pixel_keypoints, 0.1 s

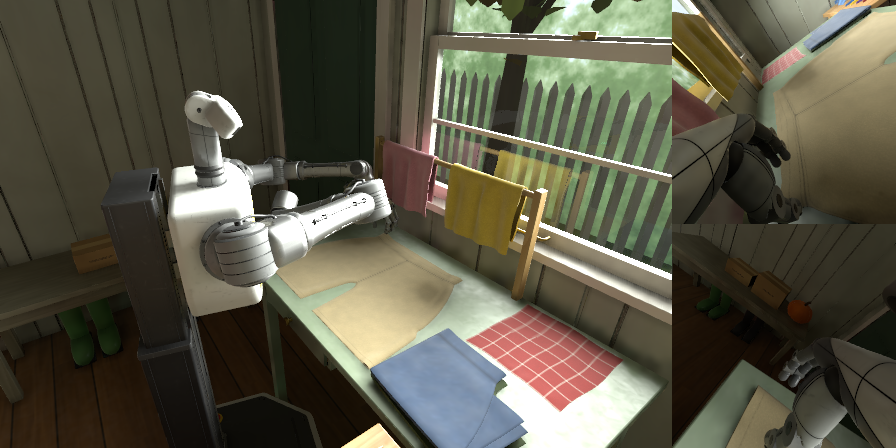R -229 85 1448, 2 89 46, -53 -38 76, 65, tips 12 11 134, 25 91 135, 6 92 135, -11 92 131. L 174 13 1565, 6 90 43, -69 -27 67, 49, tips 13 -18 134, 25 -84 135, 6 -83 135, -11 -85 131. Base. Camera 1598, -2 -89 -46

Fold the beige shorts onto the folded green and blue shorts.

R432494504441545507432531501t501503500i500495500m500496500r500495500 L543465502538505500550511505t500500500i500500500m500500500r500500500
